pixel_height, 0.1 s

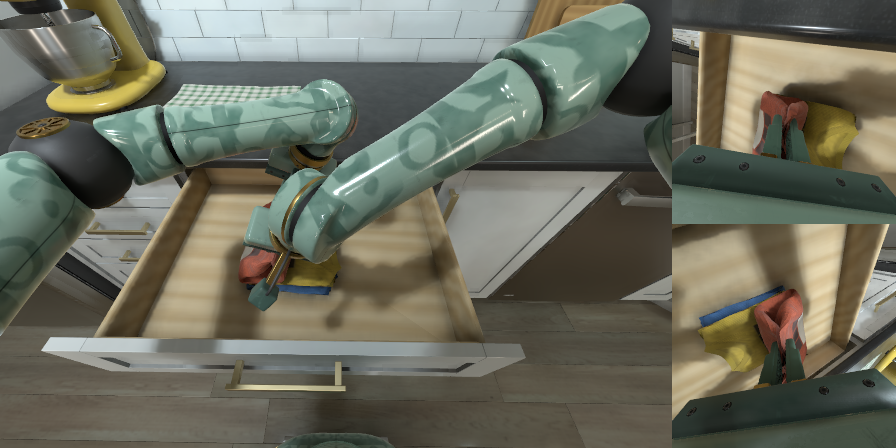R -103 359 249, -40 83 39, -90 -44 0, 7. L -100 359 373, -43 89 15, 90 43 -1, 8. Base. Head 0 50. Camera 506, 0 77 64, 100 0 0

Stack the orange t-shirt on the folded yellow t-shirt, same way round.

R282249137500500505499 L292199137501500505499 B500500500
